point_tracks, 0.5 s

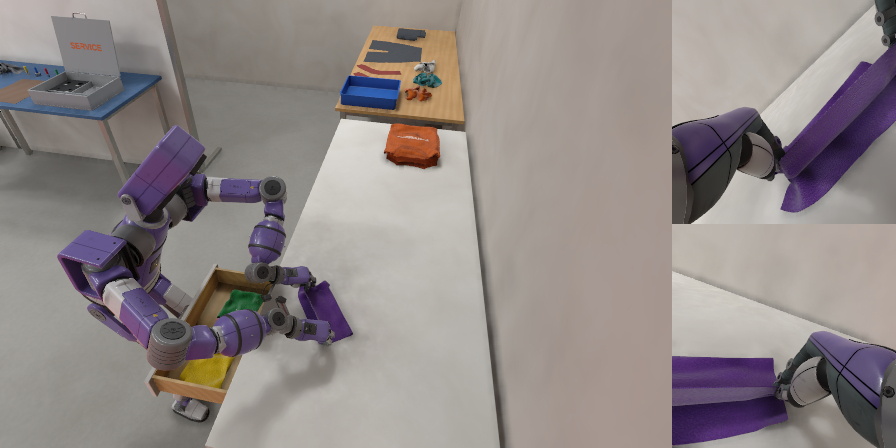R -35 363 1284, 25 50 83, 97 -7 -25, 0, tips 15 43 124, 22 49 125, 7 49 126, -13 47 122. L -102 233 1430, 28 50 82, -93 36 9, 0, tips 2 -55 118, 20 -39 121, 9 -58 129, -12 -47 122. Base. Camera 1956, 2 -75 -66
0: (313.7, 323.3, 1.185)
1: (321.5, 334.0, 1.286)
2: (327.3, 334.0, 1.282)
3: (0.015, 0.043, 0.124)
4: (0.022, 0.049, 0.125)
5: (0.007, 0.049, 0.126)
6: (-0.013, 0.047, 0.122)
10: (295.1, 273.7, 1.332)
11: (304.4, 287.8, 1.431)
12: (309.5, 285.9, 1.429)
13: (0.002, -0.055, 0.118)
14: (0.020, -0.039, 0.121)
15: (0.009, -0.058, 0.129)
16: (-0.012, -0.047, 0.122)
base: (0.000, 0.000, 0.000)

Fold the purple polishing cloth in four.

0: (307.7, 325.7, 1.194)
1: (317.3, 337.3, 1.293)
2: (323.1, 337.1, 1.287)
3: (0.020, 0.078, 0.104)
4: (0.019, 0.026, 0.114)
5: (0.005, 0.037, 0.119)
6: (-0.013, 0.048, 0.122)
10: (289.3, 276.1, 1.342)
11: (300.5, 290.7, 1.438)
12: (305.4, 288.6, 1.436)
13: (0.019, -0.079, 0.105)
14: (0.018, -0.027, 0.114)
15: (0.005, -0.038, 0.119)
